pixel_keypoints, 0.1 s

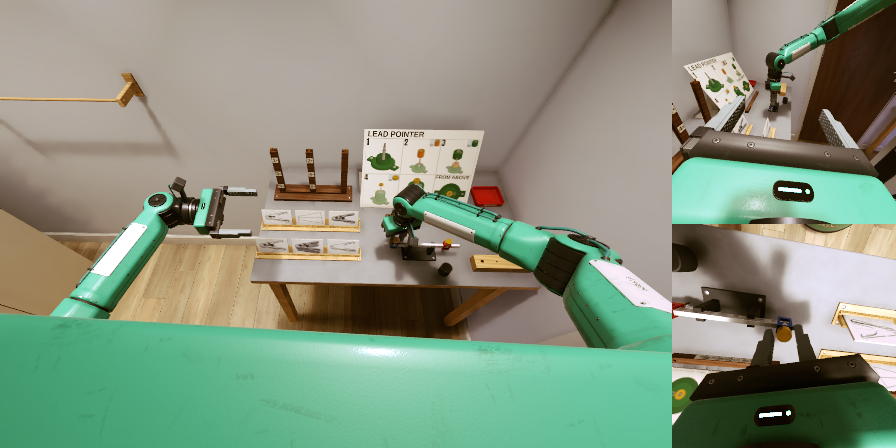R 200 50 932, 0 54 84, -96 24 -16, 31. L -220 -30 711, 100 1 7, 3 87 -49, 110. Base. Camera 911, 0 -54 -84

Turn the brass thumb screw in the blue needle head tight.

R566491500561519498555522502 L365480500410515500416450500 B500500500
